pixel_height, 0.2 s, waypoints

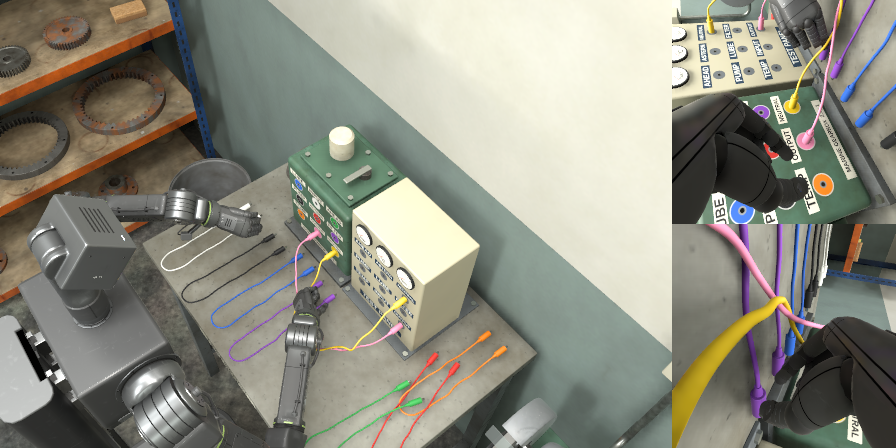R -55 1445 802, 60 60 53, -66 0 75, 9, tips 13 24 105, 13 55 105, 6 37 62, -8 34 55, -18 34 49. L -218 1308 946, 43 67 61, -81 0 58, 9, tips 12 -24 104, 13 -55 105, 5 -37 63, -8 -34 56, -18 -32 50. Base. Camera 1464, -1 81 59, 100 1 0

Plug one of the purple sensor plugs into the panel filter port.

R321303008500498500501t500500500i500500500m500500499r500500500l500500499 L253223157500500500499t500500500i500500500m500500500r500499499l500499500
